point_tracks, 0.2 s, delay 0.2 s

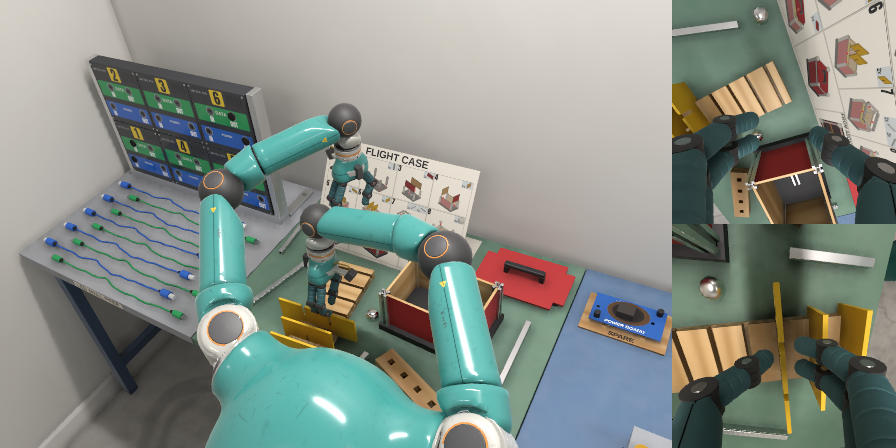R -19 182 1352, 8 80 59, -48 55 -68, 18, tips 0 -18 145, 12 17 147, -12 17 147. L 44 -44 1412, 11 75 65, 82 -43 36, 44, tips 0 31 145, 12 -30 147, -12 -30 147. Base. Camera 1124, -12 -75 -65
0: (321.7, 262.8, 1.282)
1: (330.7, 297.9, 1.365)
2: (322.5, 308.5, 1.339)
3: (0.000, -0.018, 0.145)
4: (0.012, 0.017, 0.147)
5: (-0.012, 0.017, 0.147)
10: (348.7, 163.2, 1.334)
11: (364.4, 198.7, 1.424)
12: (342.3, 210.2, 1.401)
13: (0.000, 0.031, 0.145)
14: (0.012, -0.030, 0.147)
15: (-0.012, -0.030, 0.147)
base: (0.000, 0.000, 0.000)

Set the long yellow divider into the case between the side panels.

0: (307.1, 262.6, 1.302)
1: (316.6, 297.0, 1.386)
2: (308.6, 307.7, 1.360)
3: (0.000, -0.018, 0.146)
10: (342.0, 155.0, 1.340)
11: (357.2, 189.9, 1.433)
12: (337.8, 203.2, 1.403)
13: (0.000, 0.032, 0.145)
14: (0.012, -0.030, 0.146)
